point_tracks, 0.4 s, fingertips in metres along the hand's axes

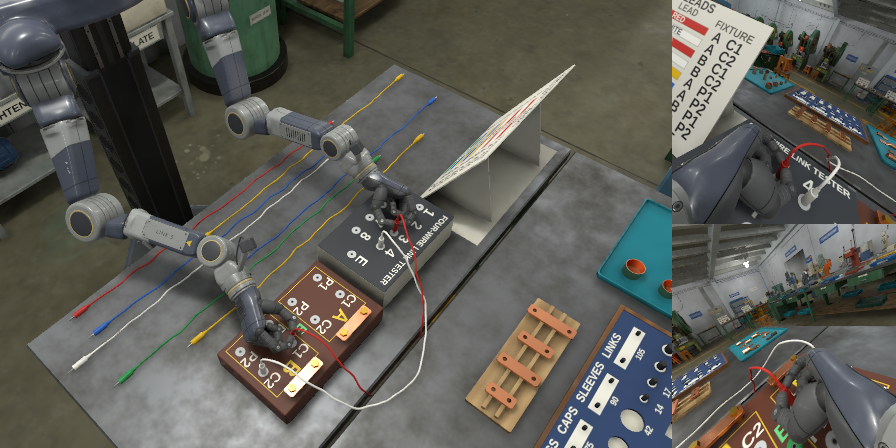R -78 223 1074, 86 45 22, -19 70 -69, 0, tips 20 37 106, 19 57 107, 6 45 63, -10 43 55, -22 42 51. L 135 11 1218, 7 99 -11, -100 6 -6, 0, tips 19 -36 106, 18 -57 108, 6 -45 63, -11 -44 56, -22 -42 51. Base. Camera 1058, -1 -62 -78
0: (240.4, 311.1, 1.047)
1: (296.7, 332.3, 1.081)
2: (294.3, 340.8, 1.067)
3 thumb: (0.020, 0.037, 0.106)
4 index: (0.019, 0.057, 0.107)
5 middle: (0.006, 0.045, 0.063)
6 ring: (-0.010, 0.043, 0.055)
7 little: (-0.022, 0.042, 0.051)
10: (391.5, 174.9, 1.230)
11: (391.3, 228.0, 1.217)
12: (400.2, 227.5, 1.218)
13 thumb: (0.019, -0.036, 0.106)
14 index: (0.018, -0.057, 0.108)
15 middle: (0.006, -0.045, 0.063)
16 ring: (-0.011, -0.044, 0.056)
17 little: (-0.022, -0.042, 0.051)
base: (0.000, 0.000, 0.000)

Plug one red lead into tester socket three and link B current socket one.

0: (241.7, 312.7, 1.041)
1: (298.9, 331.5, 1.077)
2: (296.6, 340.6, 1.064)
3 thumb: (0.016, 0.043, 0.102)
4 index: (0.021, 0.047, 0.100)
5 middle: (0.006, 0.045, 0.062)
6 ring: (-0.011, 0.043, 0.056)
7 little: (-0.021, 0.042, 0.050)
10: (390.9, 175.6, 1.234)
11: (390.4, 228.7, 1.221)
12: (399.3, 228.2, 1.222)
13 thumb: (0.020, -0.055, 0.095)
14 index: (0.023, -0.037, 0.093)
16 ring: (-0.010, -0.043, 0.055)
